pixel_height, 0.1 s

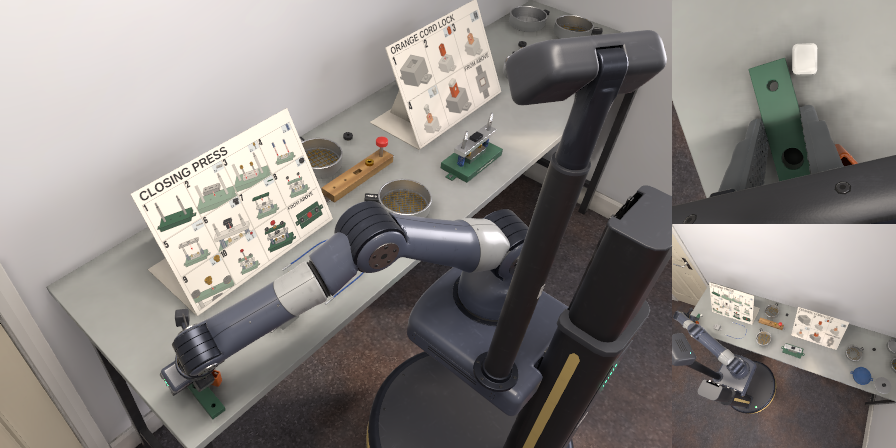R -284 1043 620, -27 91 32, 75 0 66, 29. Base. Camera 1060, 0 71 71, 100 0 0

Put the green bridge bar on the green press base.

R188374020500500500471 B500500500
